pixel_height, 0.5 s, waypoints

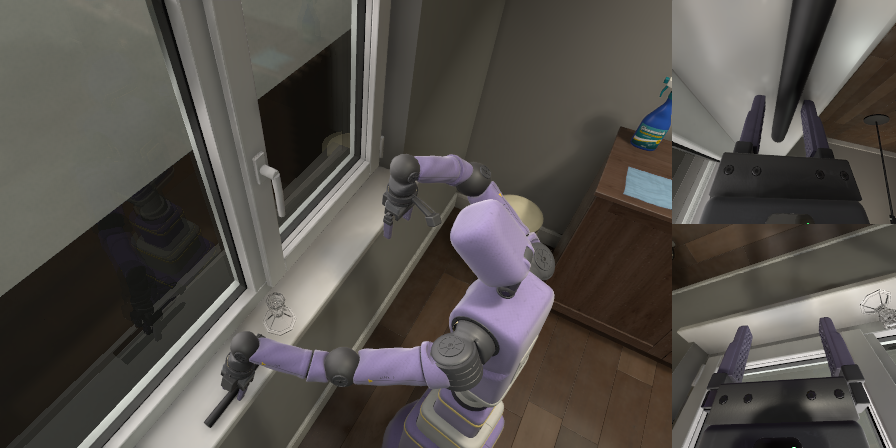R 137 831 725, 0 100 0, -66 0 -75, 68. L -267 1104 430, -29 94 -18, 83 15 -54, 36. Camera 1122, -1 75 66, 100 1 0

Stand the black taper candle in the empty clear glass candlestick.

R396223291500500500500 L233389016500500500464
